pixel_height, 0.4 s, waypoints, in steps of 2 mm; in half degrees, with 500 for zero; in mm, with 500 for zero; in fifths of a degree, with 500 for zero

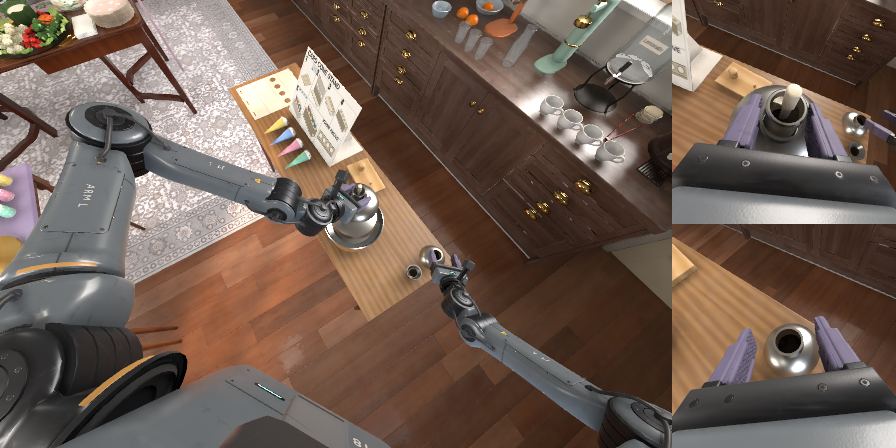R 384 814 191, 18 58 80, 98 0 -22, 69. L 66 599 325, 57 58 59, 72 0 -69, 52. Head 25 69. Camera 1697, 0 93 36, 100 0 0

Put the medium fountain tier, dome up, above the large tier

R442256441 L358195546500500500490 E499500
